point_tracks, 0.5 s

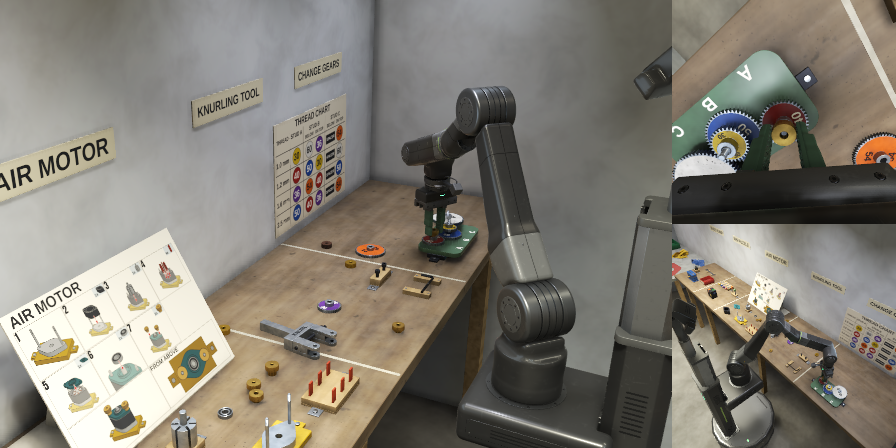R 268 15 2035, -1 93 37, -84 20 -51, 27. Base. Camera 836, 1 -93 -37
0: (435.6, 186.9, 1.990)
1: (439.6, 226.7, 2.047)
2: (426.3, 230.1, 2.023)
base: (0.000, 0.000, 0.000)

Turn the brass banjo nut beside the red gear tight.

0: (435.2, 186.9, 1.990)
1: (441.4, 226.3, 2.050)
2: (423.7, 230.7, 2.019)
